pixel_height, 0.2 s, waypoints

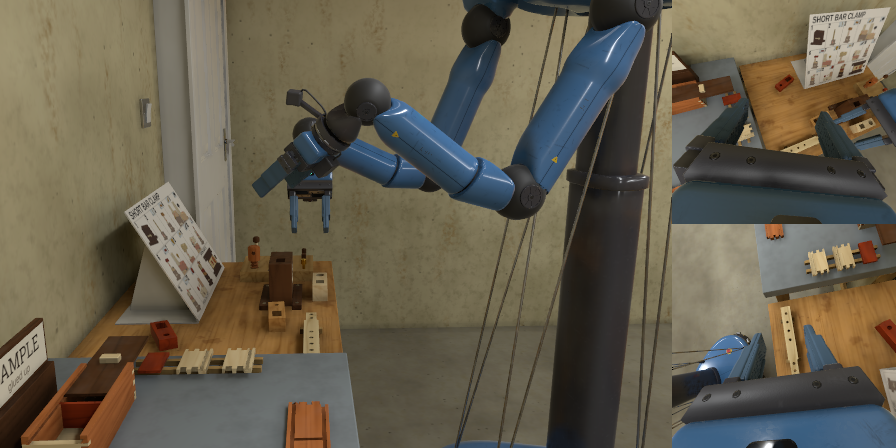R -54 286 1217, 2 79 -62, -100 0 -4, 54. L -104 172 1063, -69 64 34, 44 0 90, 94. Base. Camera 540, 0 23 97, 100 0 0

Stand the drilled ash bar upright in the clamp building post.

R309233235 L277193349
